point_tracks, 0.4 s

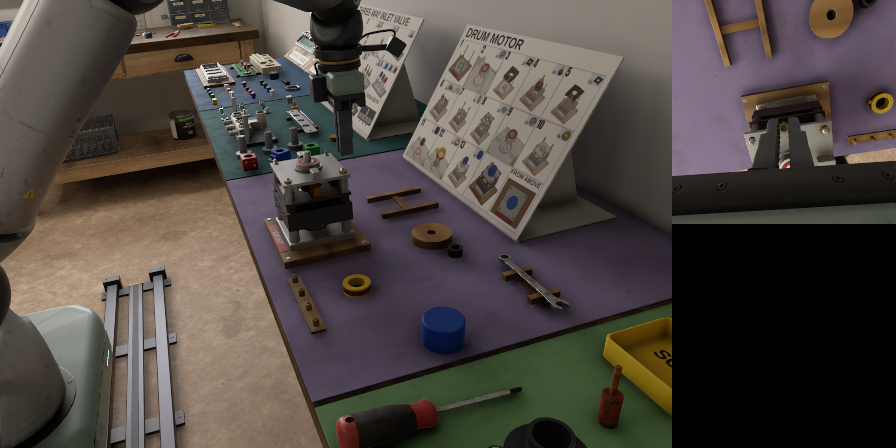R 14 -124 872, 7 89 46, 22 43 -87, 9. Camera 442, -7 -89 -46
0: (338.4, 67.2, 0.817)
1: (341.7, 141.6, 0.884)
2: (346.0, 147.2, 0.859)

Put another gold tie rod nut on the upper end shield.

0: (317.1, 61.7, 0.846)
1: (321.1, 135.2, 0.909)
2: (326.6, 138.2, 0.893)
